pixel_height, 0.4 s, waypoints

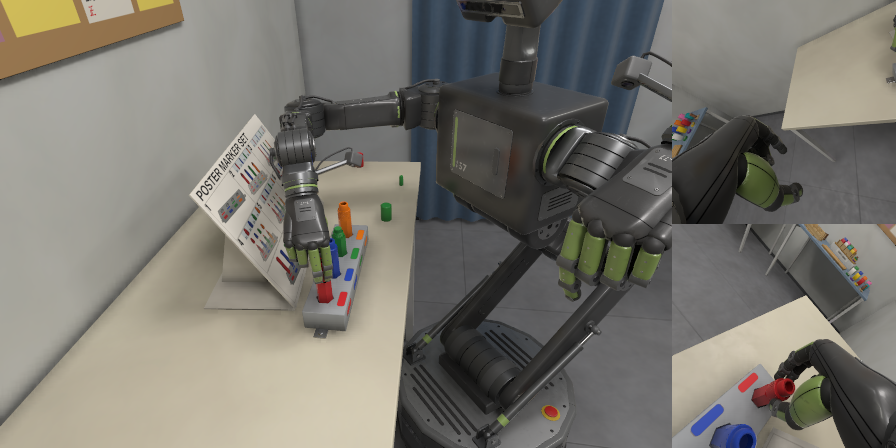R -68 490 627, 0 100 0, 13 0 -99, 21, tips 15 28 124, 24 65 126, 6 64 125, -10 40 59, -21 40 53. L 235 298 337, 0 100 1, 93 0 37, 27, tips 15 -17 125, 15 -75 125, 6 -44 74, -10 -41 66, -21 -39 59. Base. Camera 599, -4 53 85, 100 8 0

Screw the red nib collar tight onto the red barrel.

R321269109500584500485t502515496i499491498m500494498r500501499l500500499 L597279300500500501501t500500500i500499500m500500500r500500500l499499499 B500500500
